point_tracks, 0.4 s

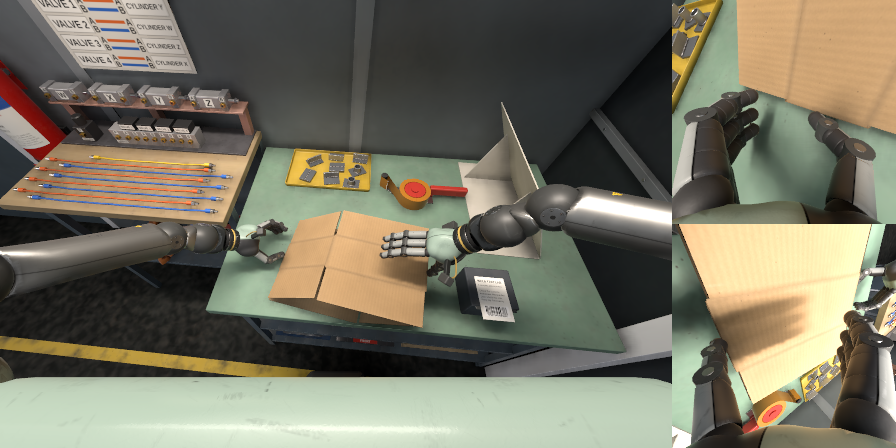R 183 88 663, -52 36 77, -82 -48 -32, 126, tips 0 -78 144, 23 74 147, 0 74 147, -23 74 147. L -178 57 835, 67 9 73, 11 97 -22, 58, tips 0 38 145, 23 -37 147, 0 -38 146, -23 -37 147. Base. Head 0 55. Camera 750, 0 -57 -82
0: (449.9, 244.0, 0.570)
1: (429.4, 270.9, 0.687)
2: (386.6, 245.3, 0.639)
3: (0.000, -0.078, 0.144)
4: (0.023, 0.074, 0.147)
5: (0.000, 0.074, 0.147)
6: (-0.023, 0.074, 0.147)
10: (242.8, 239.5, 0.748)
11: (279.1, 253.7, 0.827)
12: (277.5, 229.1, 0.844)
13: (0.000, 0.038, 0.145)
14: (0.023, -0.037, 0.147)
15: (0.000, -0.038, 0.146)
16: (-0.023, -0.037, 0.147)
base: (0.000, 0.000, 0.000)
head: (0.000, 0.961)

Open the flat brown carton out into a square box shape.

0: (422.7, 227.6, 0.549)
1: (410.3, 258.9, 0.661)
2: (364.1, 235.2, 0.627)
3: (0.000, -0.057, 0.151)
10: (242.7, 239.2, 0.746)
11: (279.5, 254.3, 0.823)
12: (277.6, 227.6, 0.843)
13: (0.000, 0.045, 0.145)
15: (0.000, -0.037, 0.147)
16: (-0.023, -0.037, 0.146)
